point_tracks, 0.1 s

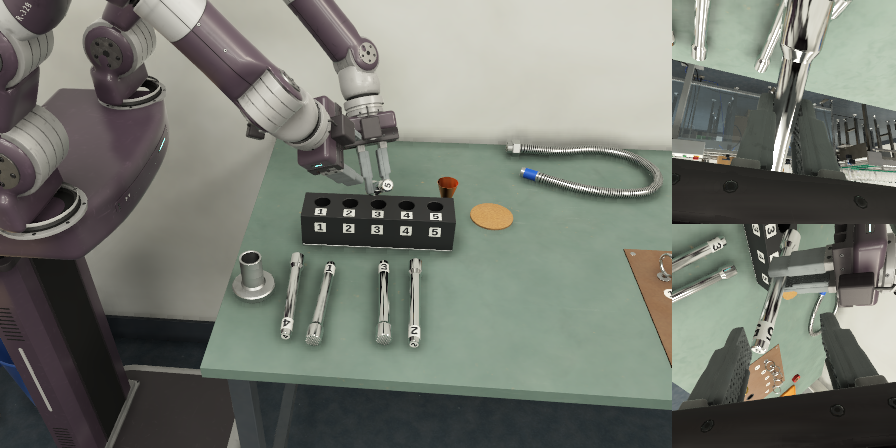R 23 -101 950, 47 23 86, -3 -96 27, 60. L 73 -67 1083, 17 98 2, 98 -17 5, 19. Base. Camera 812, -2 -79 -62
0: (310.9, 128.8, 0.847)
1: (351.0, 181.4, 0.939)
2: (349.0, 132.8, 0.961)
10: (365.1, 116.8, 1.080)
11: (387.9, 182.8, 1.084)
12: (365.9, 186.6, 1.081)
base: (0.000, 0.000, 0.000)

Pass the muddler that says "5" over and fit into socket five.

0: (324.9, 131.5, 0.852)
1: (369.1, 175.5, 0.946)
2: (364.6, 125.7, 0.961)
10: (367.2, 106.6, 1.098)
11: (387.7, 170.8, 1.087)
12: (376.7, 173.0, 1.084)
